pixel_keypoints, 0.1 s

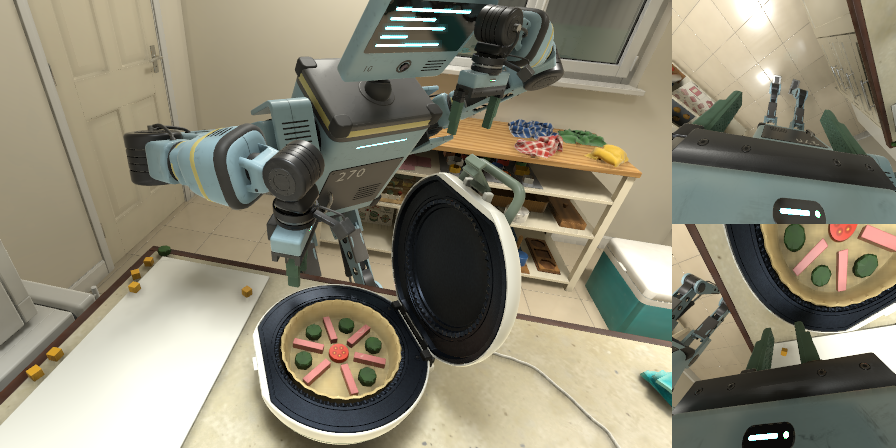R -68 86 664, -4 78 62, -22 60 -77, 30. L 314 -229 868, -7 83 55, -85 24 -48, 110. Base. Camera 571, 7 -83 -55

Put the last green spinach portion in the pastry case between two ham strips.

R433474538443538537432570527 L647271500 B500500500
